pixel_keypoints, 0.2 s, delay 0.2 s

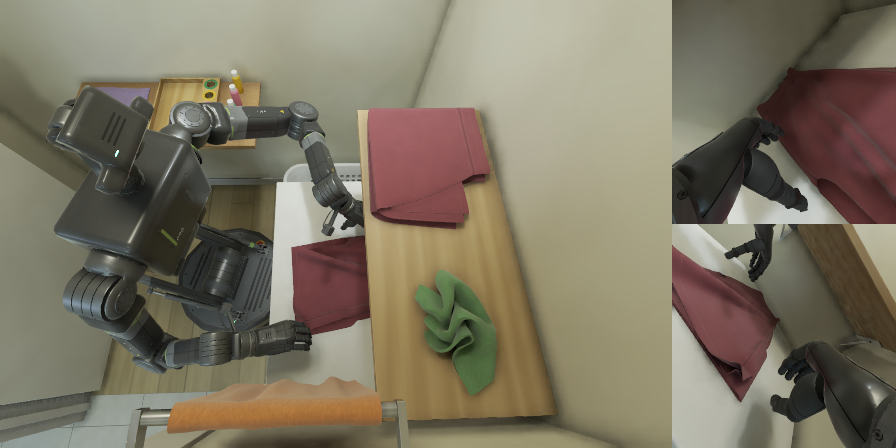R -104 312 852, 45 48 75, 84 -52 -17, 31, tips 15 24 124, 21 70 125, 4 69 125, -13 70 121, -28 72 109. L 77 22 992, -2 39 92, -98 -20 6, 95, tips 15 8 124, 21 -102 125, 4 -101 126, -13 -102 122, -27 -98 106. Base. Camera 987, 3 -39 -92

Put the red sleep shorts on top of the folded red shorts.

R446648502454674509484649504t500474500i500525500m500526500r500525500l500524497 L526488498504504499542517498t500500501i500499500m500498500r500498500l499496498 B500500500
